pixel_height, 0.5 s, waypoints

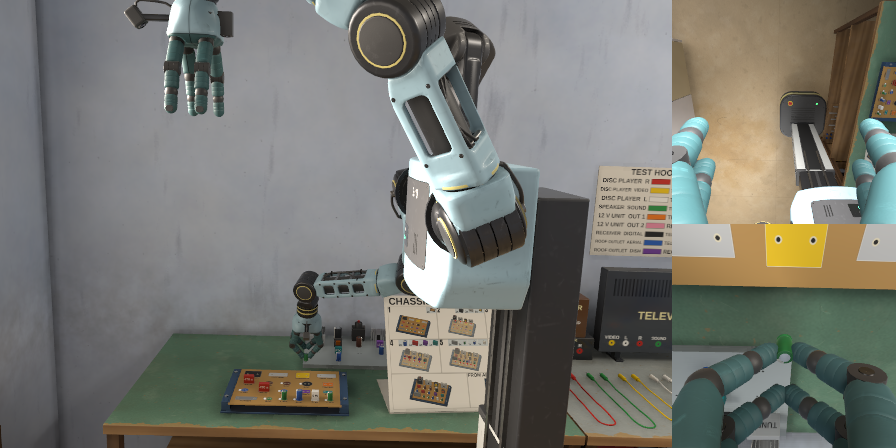R -66 633 1532, -1 95 30, -100 0 -4, 6, tips 19 -11 130, 19 12 130, -19 6 128, -19 -5 128. L -191 -28 773, 0 100 0, -4 0 100, 112, tips 19 66 131, 19 -66 131, -19 -66 131, -19 66 131. Base. Camera 702, 1 17 99, 100 -3 0

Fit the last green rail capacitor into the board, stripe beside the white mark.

R294355073500427500494t500515493i500476488m500484491r500517490 L196104730500500500500 B500500500
